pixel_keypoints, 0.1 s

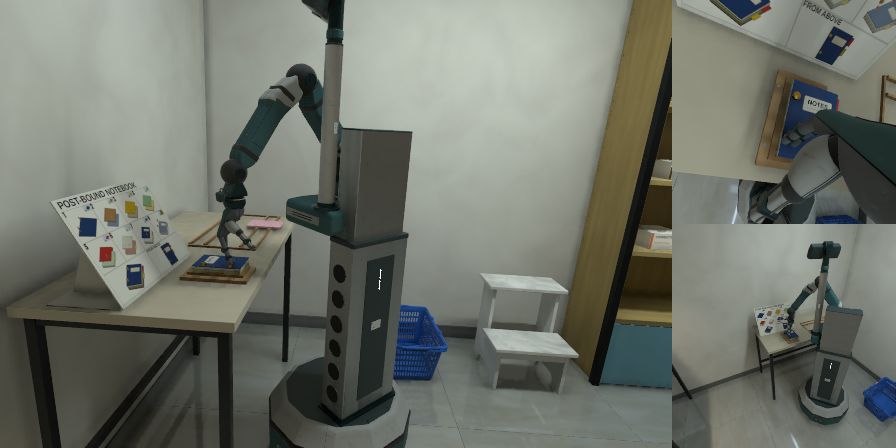R -282 86 1169, 48 87 -9, -72 45 54, 91, tips 16 -8 124, 19 95 127, 3 102 125. Base. Camera 477, 6 -97 -25

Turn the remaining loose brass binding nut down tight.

R388490509401536471392555504t500500500i507526490m503500500 B500500500
